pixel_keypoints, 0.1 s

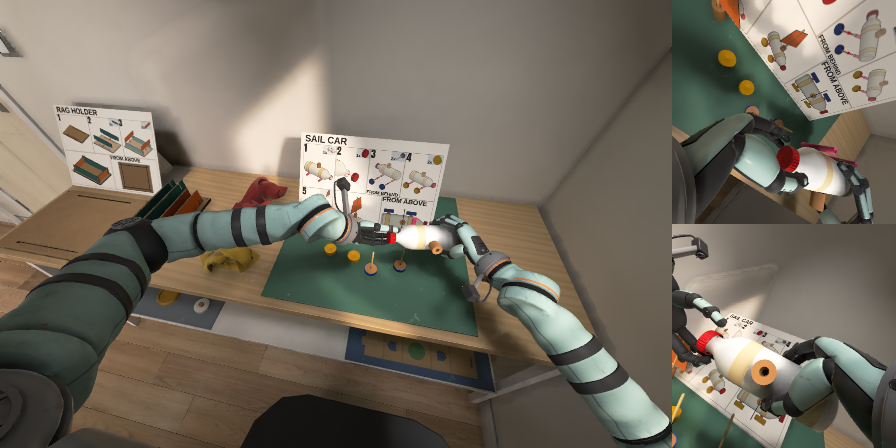R 230 32 577, -48 4 87, 3 -100 6, 47, tips 12 11 105, 21 71 105, 4 70 105. L 123 24 568, 99 6 12, 14 -35 -93, 46, tips 13 -10 104, 20 -69 106, 6 -70 105. Base. Head 11 42. Camera 642, -2 -67 -74

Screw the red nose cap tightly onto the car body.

R651520500598536501599502499t503538488i498479497m500481495 L501510500559506495548522506t500503500i500497500m499499500 B500500500
